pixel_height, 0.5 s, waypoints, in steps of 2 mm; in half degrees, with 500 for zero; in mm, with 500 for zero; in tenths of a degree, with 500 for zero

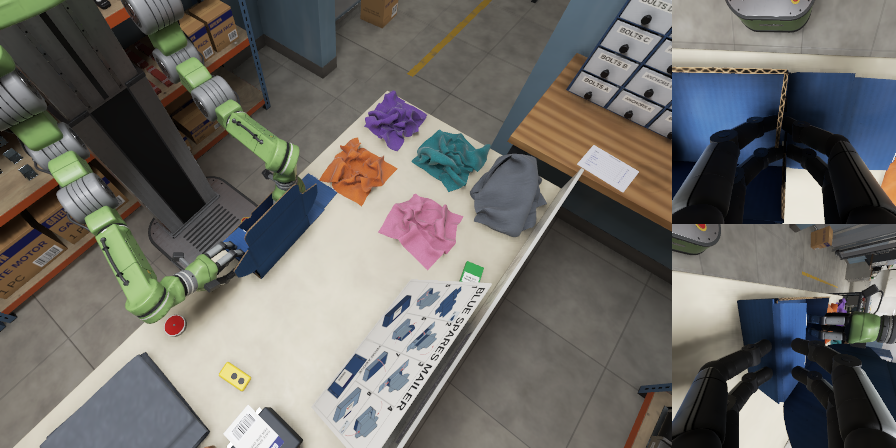R -290 925 375, 51 58 64, 36 -82 45, 21, tips 18 -21 147, 18 16 147, -18 16 147, -18 -22 147. L -154 981 543, -3 100 -5, 62 5 78, 0, tips 17 3 144, 18 -11 145, -18 -5 141, -18 9 143. Base. Camera 1806, -2 89 45, 100 2 0

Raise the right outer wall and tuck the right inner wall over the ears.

R236256439500498500479t501507498i500492497m500492497r500510497 L291211408501500501500t501489494i500515494m500512495r500487495 B499500500
